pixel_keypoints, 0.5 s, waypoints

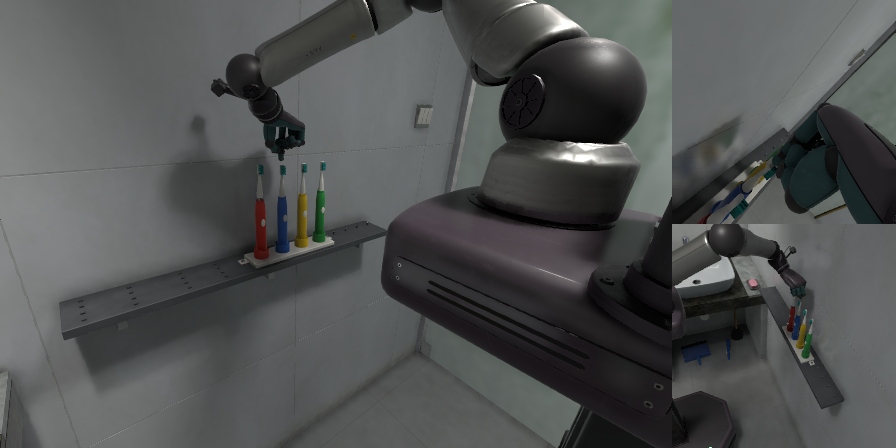R -134 -168 793, -4 79 61, 43 -53 73, 0, tips 21 44 80, 18 45 124, 6 43 75, -10 40 66, -22 39 60. Base. Camera 415, 6 -93 -37

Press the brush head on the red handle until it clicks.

R419319447422398451428394452t500500500i499502501m500501500r500500500l500500500 B500500500
